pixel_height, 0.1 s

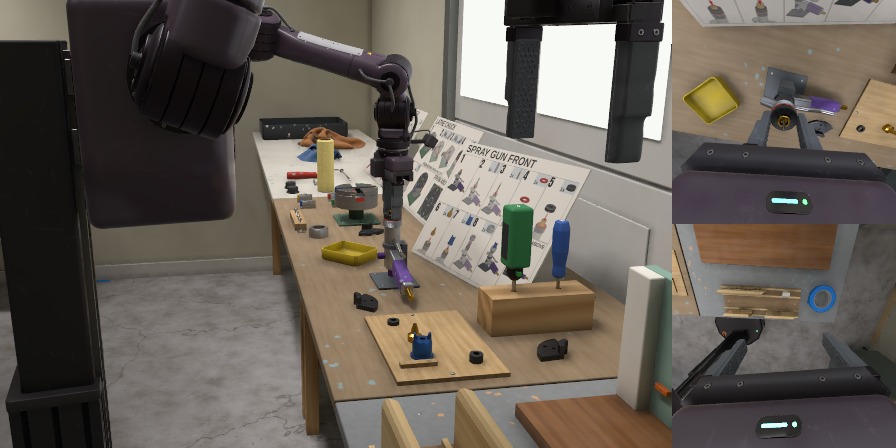R 162 63 489, 0 100 0, 29 0 -96, 110. L 116 348 1416, 0 100 0, 29 0 -96, 36. Base. Camera 505, 0 26 97, 100 1 0

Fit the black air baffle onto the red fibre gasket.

R566131442 L391211156500500500516 B500500500
